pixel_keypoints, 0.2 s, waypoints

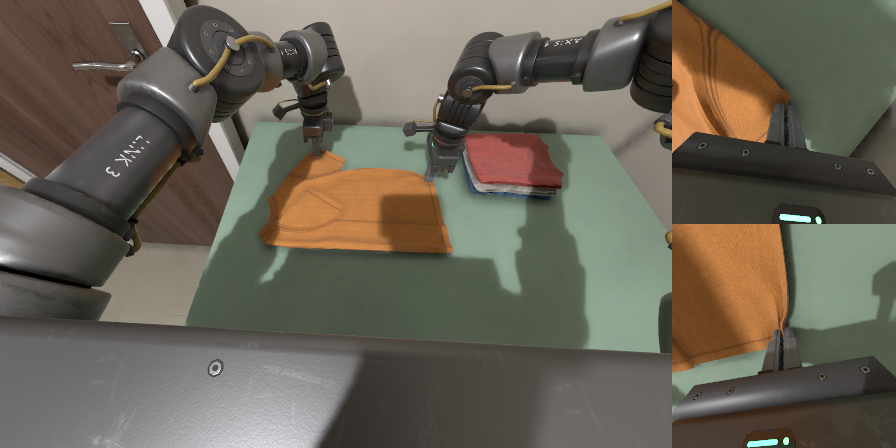R 249 -128 676, 0 51 86, 5 -86 51, 3. L -54 -211 727, 0 53 85, 5 -85 53, 3. Base. Camera 528, 0 -52 -86

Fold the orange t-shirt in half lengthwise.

R608373499592430502591423496 L477332497481386494480391500 B500500500
